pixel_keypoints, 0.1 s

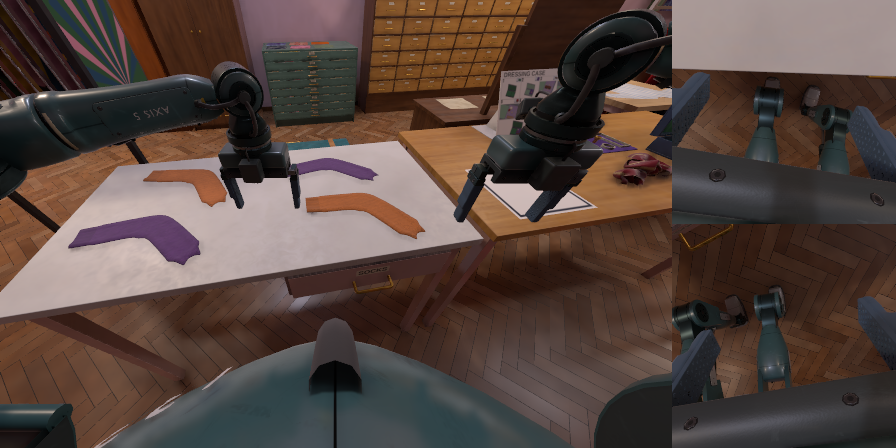R 263 -17 364, 0 71 71, 100 0 0, 110. L -143 -47 472, 0 71 71, 100 0 0, 110. Base. Head 0 45. Camera 1295, 0 -71 -71

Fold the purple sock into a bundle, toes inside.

R708376504620483502699482503 L417385503462465502401465502 B542479520
